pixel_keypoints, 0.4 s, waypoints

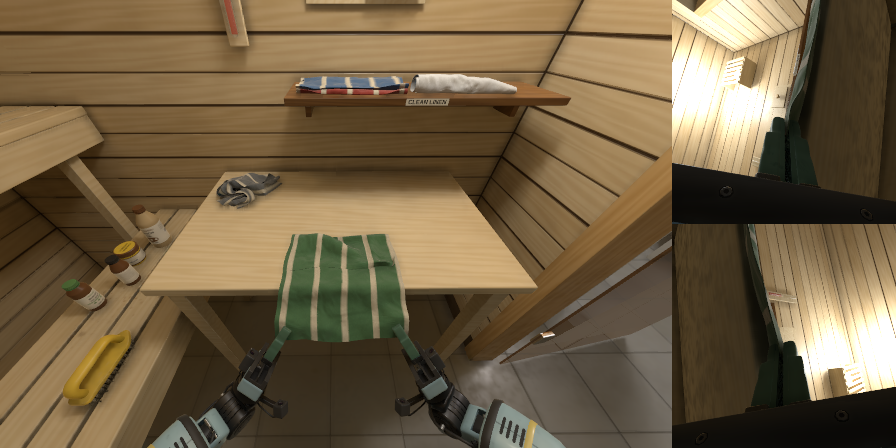R 138 236 498, -54 -84 2, -2 -1 -100, 2. L -114 242 501, 55 -84 2, -1 2 100, 2. Base. Head 0 42. Camera 1262, 0 -74 -67

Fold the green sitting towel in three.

R598737446563663459564667471 L412739443448665455445669467 B500500500 E499500
